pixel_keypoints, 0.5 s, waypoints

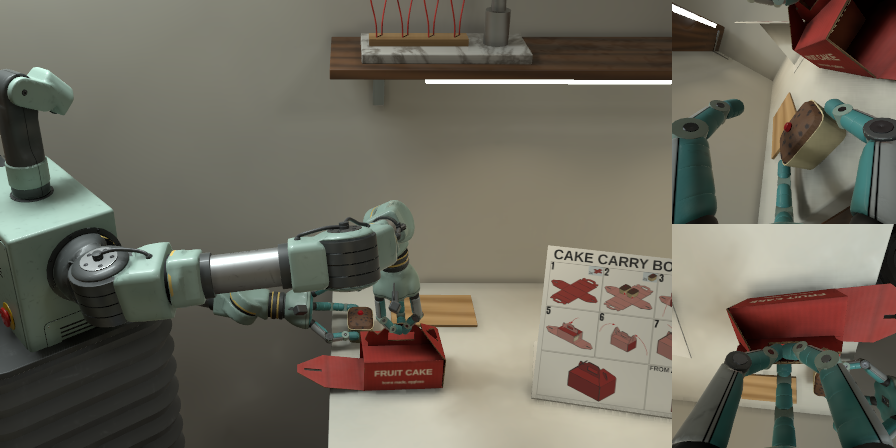R 129 202 1674, 13 85 51, -82 -19 54, 0, tips 0 -7 146, 6 1 145, -9 5 147. L 39 186 1834, 100 7 2, -4 85 -52, 101, tips 0 59 146, 50 -29 147, -51 -29 147. Base. Camera 1102, 0 -88 -48

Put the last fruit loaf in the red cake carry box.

R558578501571655499557649503t500516491i481491486m523486483 L468622500522668499524589501t500500500i501500500m499500500 B500500500
